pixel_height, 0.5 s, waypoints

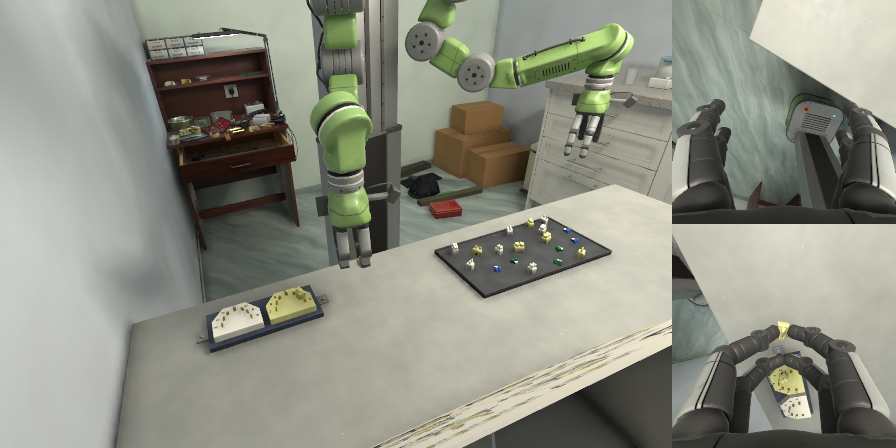R 0 405 562, 2 100 0, 15 0 -99, 7, tips 18 -11 146, 18 11 146, -18 6 144, -18 -6 144. L 661 382 1010, 0 100 0, -66 0 -75, 126, tips 18 74 147, 18 -74 147, -18 -74 147, -18 74 147. Base. Camera 504, -4 50 86, 100 7 0

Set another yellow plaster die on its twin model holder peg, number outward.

R284268084500556501493t500509496i500486493m500491496r500509496 L581143122500501499500 B500500500
